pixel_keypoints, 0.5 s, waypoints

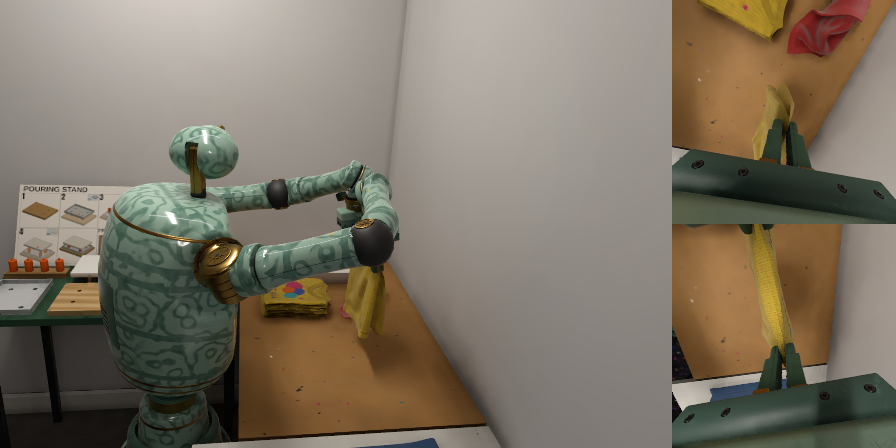R 107 112 1388, 7 92 38, 94 -19 29, 8. L 66 66 1514, 5 93 36, 95 -16 27, 8. Base. Camera 878, 7 -94 -34

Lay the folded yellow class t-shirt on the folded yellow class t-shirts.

R538499500536564501544562499 L520474500526532499519534501 B503519585
